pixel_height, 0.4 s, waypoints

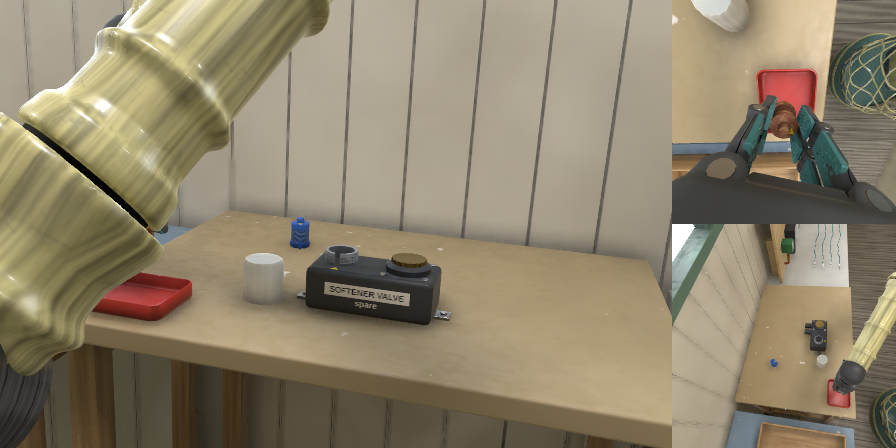R -256 267 951, 0 100 0, -56 0 -83, 30. Base. Camera 386, 1 26 96, 100 -4 0

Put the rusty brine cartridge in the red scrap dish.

R137264055500500501491 B500500500
